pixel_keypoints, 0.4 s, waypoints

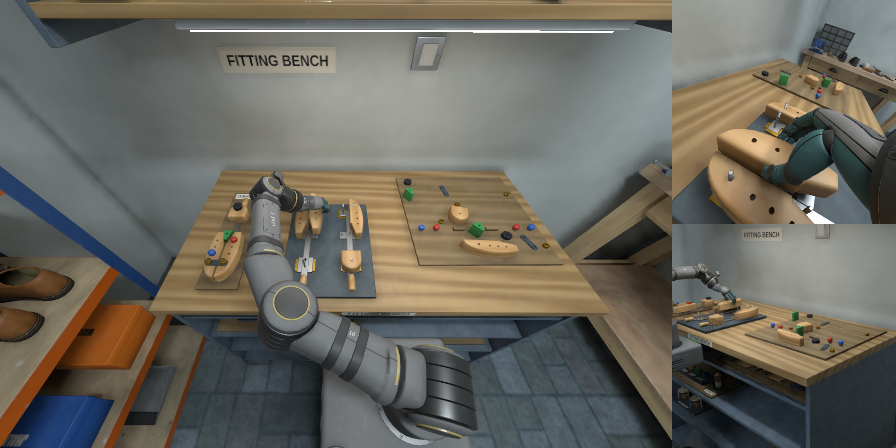R -66 -51 760, 0 22 98, 100 -3 0, 38, tips 13 13 104, 18 63 105, 3 64 106. Base. Head 0 49. Camera 623, 0 -65 -76

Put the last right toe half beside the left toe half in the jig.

R475461512472479510486478510t501521495i500486497m500493498 E498499
